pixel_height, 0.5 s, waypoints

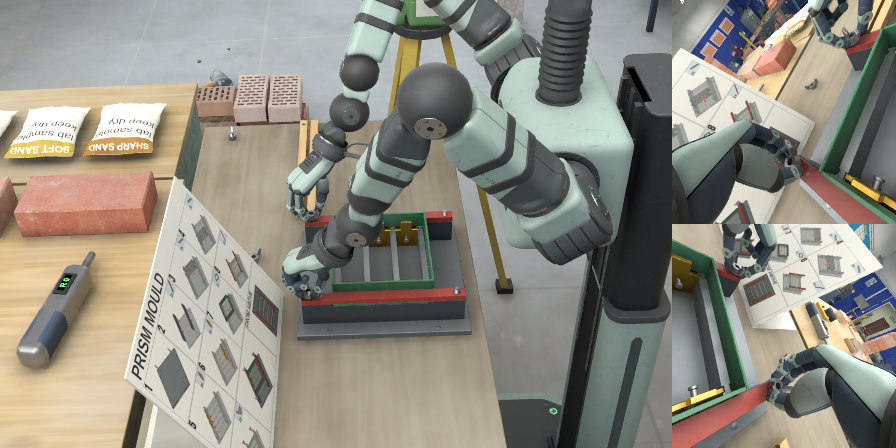R -93 985 1263, 0 100 0, -87 1 -49, 10, tips 12 28 104, 20 50 105, 5 50 105, -8 34 51. L -93 985 1056, 0 100 1, 94 1 -34, 10, tips 14 -28 104, 20 -51 105, 5 -50 104, -8 -34 52. Base. Camera 1065, -3 63 78, 100 5 0

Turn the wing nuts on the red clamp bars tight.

R310213079500608500490t504517494i498493497m500492496r500501496 L306291080499604501490t500483494i498511497m500504498r500500497 B500500500
